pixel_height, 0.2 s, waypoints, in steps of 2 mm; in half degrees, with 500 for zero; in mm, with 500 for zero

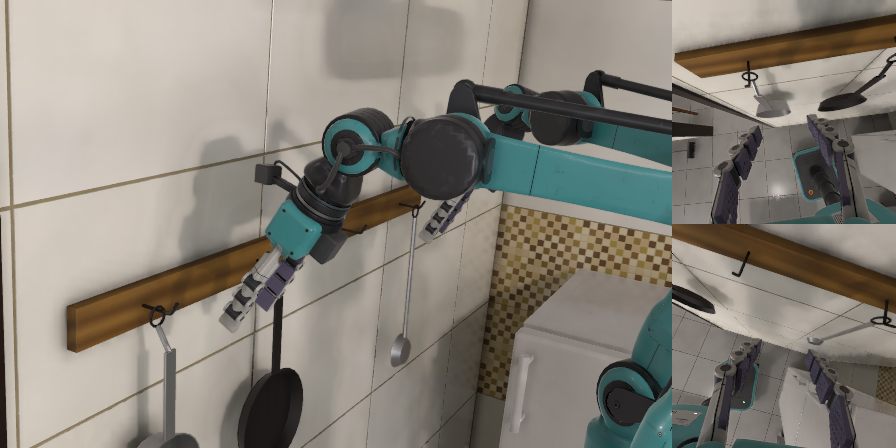R 206 378 1414, -42 88 21, 42 -1 91, 67. L -75 371 953, -44 87 24, 44 -2 90, 68. Camera 1949, 2 26 96, 100 -8 0

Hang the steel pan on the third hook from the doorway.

R431238761518506535485 L208357757516505536491
